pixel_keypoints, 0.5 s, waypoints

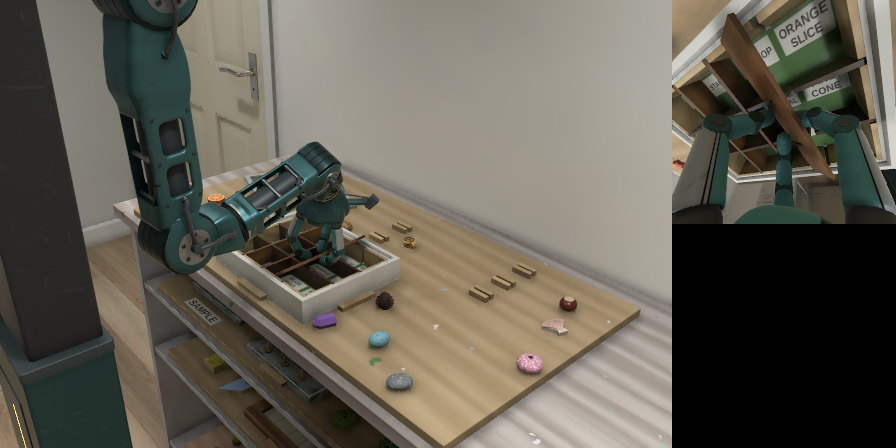R -35 58 1283, -11 81 57, -33 52 -79, 24, tips 0 -21 149, 16 10 148, -17 10 148. Base. Camera 694, -1 -90 -45

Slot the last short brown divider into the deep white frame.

R481458508485531503476551498t500501502i501500502m499501502 B500500500
